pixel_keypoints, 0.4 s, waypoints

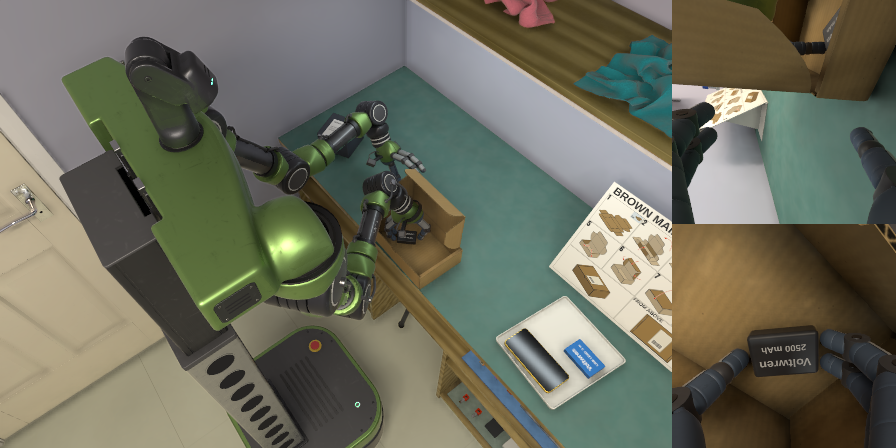R 213 33 1585, 11 56 82, -98 -9 19, 61, tips 0 -40 145, 12 39 146, -12 39 147. L 228 -131 1592, 60 77 -21, -17 38 91, 116, tips 0 67 146, 12 -66 146, -12 -66 146. Base. Camera 2121, -11 -56 -82

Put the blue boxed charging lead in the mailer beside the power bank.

R564467458582505459552498466t500499500i500500500m500500500 L550390500568447497581419503i500500500m500500500 B500500500
